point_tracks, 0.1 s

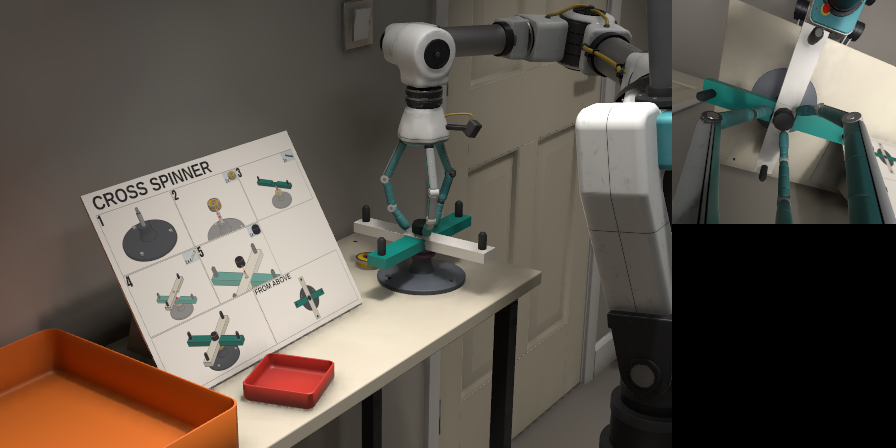R 144 1 1750, 1 94 33, -75 22 -62, 42, tips 0 -28 200, 24 14 199, -24 14 200. Base. Camera 1476, -1 -94 -33
0: (422.2, 154.0, 1.711)
1: (434.0, 219.4, 1.770)
2: (407.9, 227.7, 1.731)
3: (0.000, -0.028, 0.200)
4: (0.024, 0.014, 0.199)
5: (-0.024, 0.014, 0.200)
base: (0.000, 0.000, 0.000)

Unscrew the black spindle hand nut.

0: (421.8, 154.2, 1.711)
1: (434.1, 219.6, 1.769)
2: (407.7, 227.9, 1.731)
5: (-0.024, 0.013, 0.199)
